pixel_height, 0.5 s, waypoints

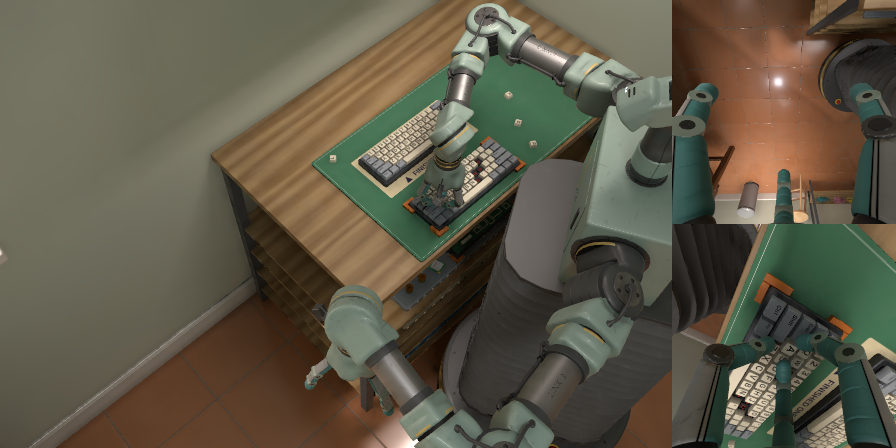R 203 1336 920, 0 100 0, -68 0 73, 26, tips 0 -19 146, 21 11 146, -18 10 146. L -5 1142 417, 0 100 0, 34 0 94, 142, tips 0 82 147, 71 -41 147, -71 -41 147. Base. Camera 1386, -3 84 54, 100 4 0

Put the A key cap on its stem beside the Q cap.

R438196055500500500490t500505501i494497500m505497501 B500500500
